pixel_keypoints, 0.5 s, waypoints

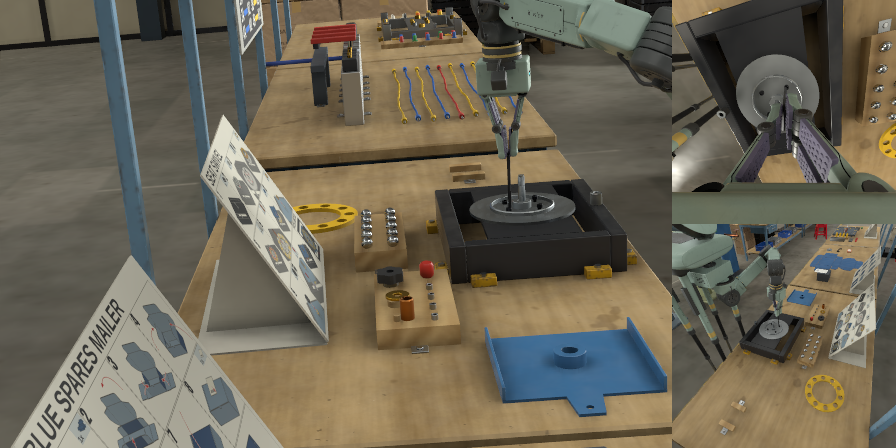R 288 -131 1806, 11 95 30, -96 3 26, 4. Base. Camera 614, -9 -95 -29

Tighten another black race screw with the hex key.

R665279500676384501665385500
